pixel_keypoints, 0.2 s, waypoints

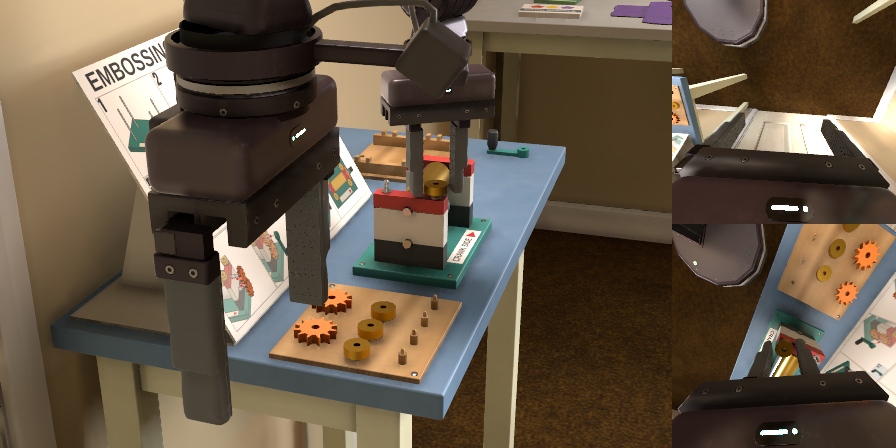R 108 -45 1055, 3 92 39, -98 9 -15, 33. L -37 55 494, 3 92 39, -35 37 -86, 110. Base. Camera 484, -2 -92 -39

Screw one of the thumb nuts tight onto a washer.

R599272500614433499582438501 L413316501366761501475579501 B500500500
